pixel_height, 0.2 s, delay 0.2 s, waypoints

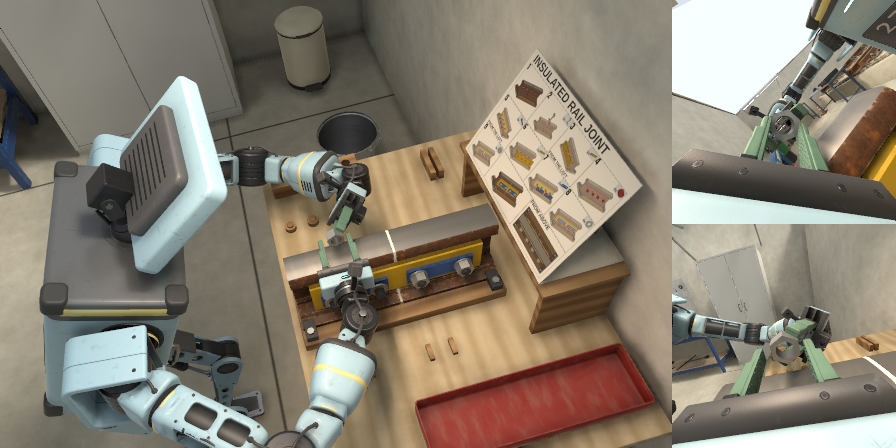R -126 1059 750, -23 0 97, 97 0 23, 53. L -123 1059 776, -21 -26 -94, -50 86 -12, 35. Base. Camera 1316, -9 79 60, 99 12 0

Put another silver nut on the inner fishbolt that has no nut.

R335243257500501500468 L336233256500499501485 B500500500
